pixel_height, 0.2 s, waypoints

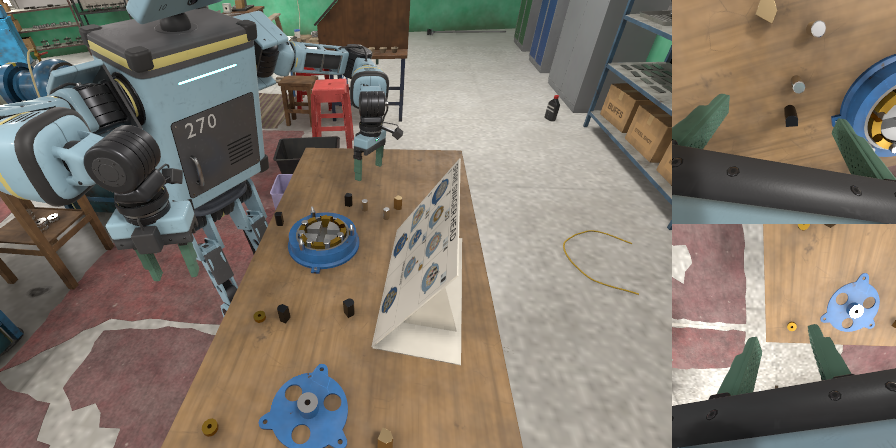R -296 430 444, -1 100 0, 99 1 10, 51. L 66 605 1043, -5 100 -4, -59 -7 -80, 110. Base. Camera 745, -4 62 79, 100 6 0

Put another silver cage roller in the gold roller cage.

R174269315 L366173134503504496500 B500500500
